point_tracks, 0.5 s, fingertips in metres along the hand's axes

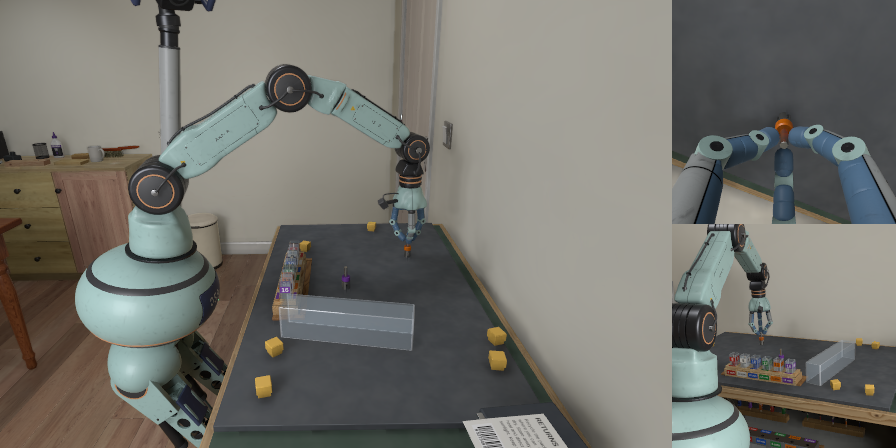R 202 36 1174, 2 93 36, 0 -36 93, 12, tips 0 -14 146, 12 7 146, -12 7 146. Base. Camera 529, -2 -93 -36
0: (408.8, 194.8, 1.131)
1: (408.0, 238.1, 1.159)
2: (406.2, 233.7, 1.189)
3 thumb: (0.000, -0.014, 0.146)
4 index: (0.012, 0.007, 0.146)
5 middle: (-0.012, 0.007, 0.146)
base: (0.000, 0.000, 0.000)

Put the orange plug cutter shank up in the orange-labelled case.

0: (408.1, 190.7, 1.126)
1: (407.0, 233.4, 1.159)
2: (405.9, 230.7, 1.178)
3 thumb: (0.000, -0.009, 0.146)
4 index: (0.006, 0.004, 0.145)
5 middle: (-0.006, 0.004, 0.145)
